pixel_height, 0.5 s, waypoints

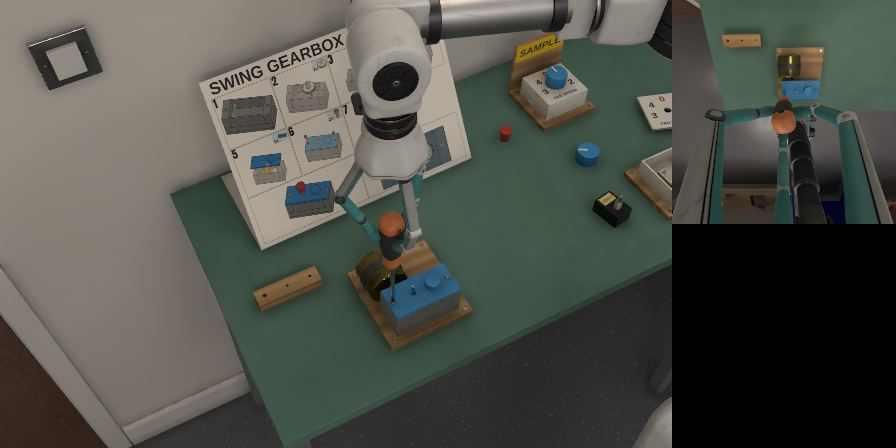R 18 813 603, 0 100 -3, 100 -1 -9, 25, tips 0 -22 198, 17 11 198, -13 5 198. Base. Camera 1055, -6 79 61, 100 7 0

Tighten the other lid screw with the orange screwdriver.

R388234243500652500485t500528490i470475484m522484489 B500500500
